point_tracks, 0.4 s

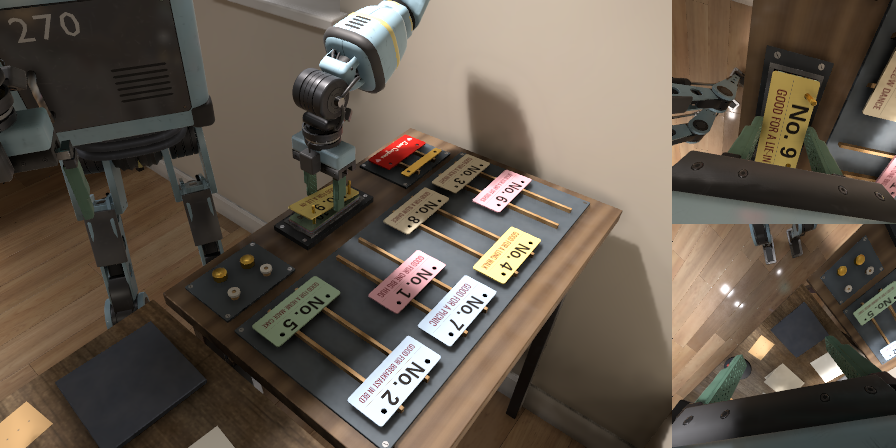R -352 -7 596, 2 77 64, 95 -22 24, 110. L -21 -52 974, 2 77 64, 76 41 -51, 57. Base. Camera 627, -2 -77 -64
0: (-17.5, 124.4, 0.519)
1: (-33.0, 229.4, 0.580)
2: (89.6, 205.0, 0.611)
10: (321.9, 140.0, 0.897)
11: (339.7, 203.3, 0.955)
12: (309.2, 187.6, 0.994)
base: (0.000, 0.000, 0.000)

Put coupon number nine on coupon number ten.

0: (-17.5, 124.5, 0.519)
1: (-33.0, 229.5, 0.580)
2: (89.6, 205.0, 0.611)
10: (322.0, 144.7, 0.903)
11: (338.5, 206.7, 0.962)
12: (310.6, 192.1, 0.998)
